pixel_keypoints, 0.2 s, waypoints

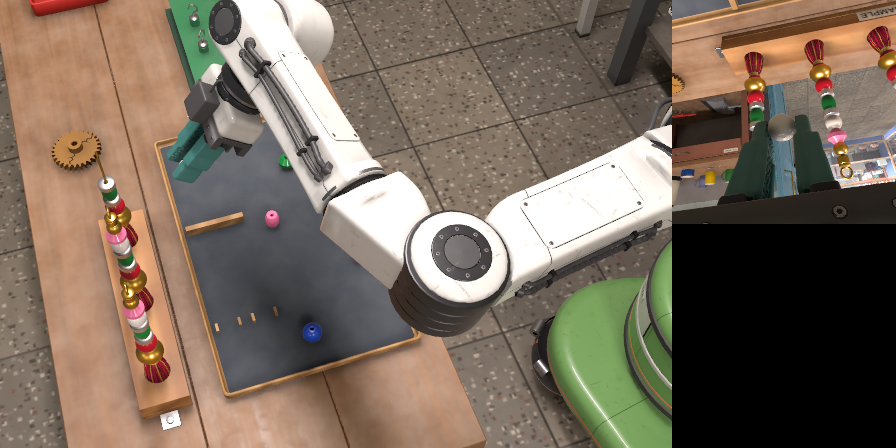R -184 -74 1112, -60 60 53, 31 78 -54, 21. Base. Camera 1095, 0 -56 -83

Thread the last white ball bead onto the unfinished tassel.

R366272488310358488316392490 B500500500
